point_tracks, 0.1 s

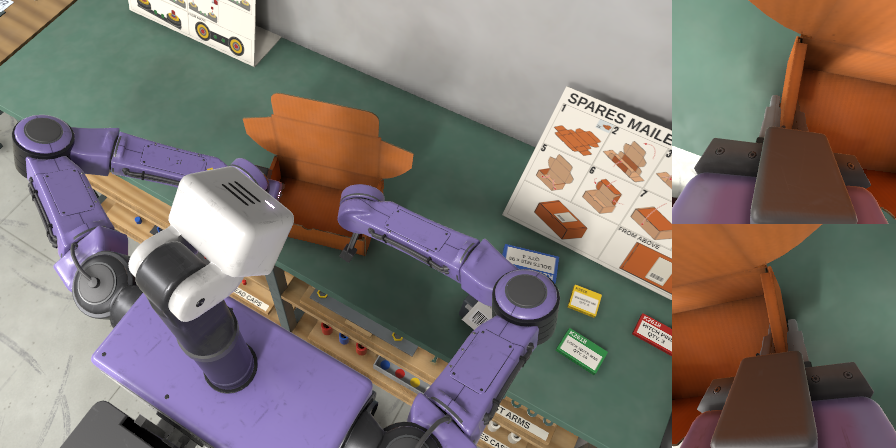R 82 -16 1279, 18 5 98, 96 23 -18, 13. L -145 -67 1316, 14 3 99, 96 24 -14, 13. Base. Camera 1131, -3 -49 -87
0: (366.4, 211.7, 1.161)
1: (365.9, 213.5, 1.282)
2: (380.9, 217.1, 1.276)
10: (253.8, 187.1, 1.198)
11: (275.9, 194.1, 1.314)
12: (261.6, 190.5, 1.319)
base: (0.000, 0.000, 0.000)

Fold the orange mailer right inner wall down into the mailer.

0: (383.3, 224.2, 1.147)
1: (386.4, 226.0, 1.266)
2: (398.3, 229.7, 1.260)
10: (275.0, 193.6, 1.194)
11: (293.6, 200.0, 1.310)
12: (282.6, 196.3, 1.314)
